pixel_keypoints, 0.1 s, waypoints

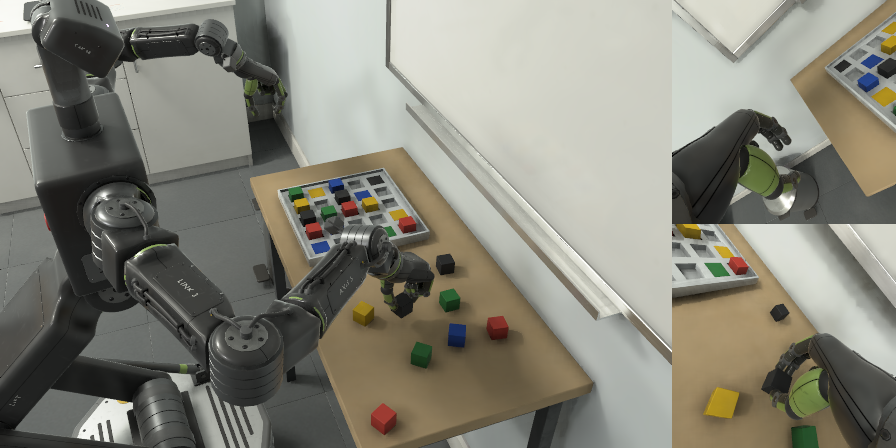R 121 139 1209, 3 79 61, 77 -41 49, 25, tips 15 28 124, 24 68 125, 6 68 125, -10 40 62, -21 39 56. L -173 -283 1619, 3 79 61, -95 21 -23, 37, tips 15 -21 124, 23 -73 125, 6 -73 125, -10 -41 66, -21 -39 59. Base. Camera 1669, -3 -79 -61

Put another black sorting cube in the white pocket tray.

R550491520542572523556562515t501518494i499490498m500490496r500500496l500500498 L425261501420332501440326500t500500500i500500500m500500500r500500500l500500500 B500500500
